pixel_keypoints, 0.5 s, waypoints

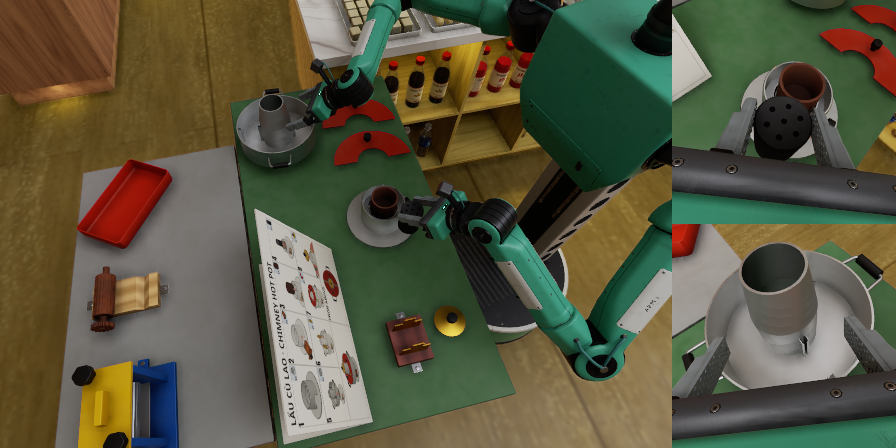R -110 -321 1133, -77 11 63, 26 -84 47, 110. L 176 -34 930, -60 -14 79, 64 -67 37, 51. Base. Camera 970, -2 -49 -87

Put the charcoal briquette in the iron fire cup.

R492311500453358498467306502 L583443517560420518542439528 B500500500
